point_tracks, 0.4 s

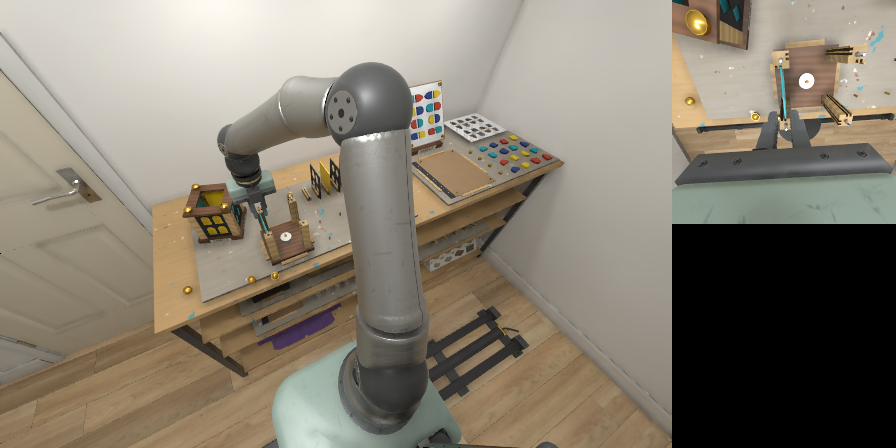R -217 -33 715, 0 65 76, 90 -34 29, 16. Base. Camera 727, 0 -65 -76
0: (248.1, 178.6, 0.624)
1: (252.9, 213.4, 0.710)
2: (265.2, 209.4, 0.720)
base: (0.000, 0.000, 0.000)

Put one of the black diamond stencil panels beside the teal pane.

0: (248.1, 178.5, 0.623)
1: (252.9, 213.3, 0.710)
2: (265.2, 209.3, 0.720)
base: (0.000, -0.023, 0.000)
